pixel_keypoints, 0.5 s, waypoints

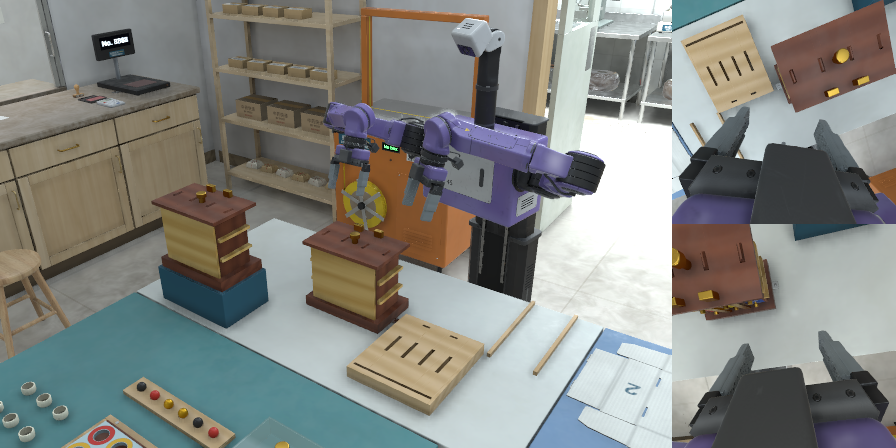R 30 -107 1883, -18 97 17, -80 -25 55, 94. L 208 -40 1613, -26 91 33, -35 -40 85, 94. Base. Camera 1009, -3 -90 -44

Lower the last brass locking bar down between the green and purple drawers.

done
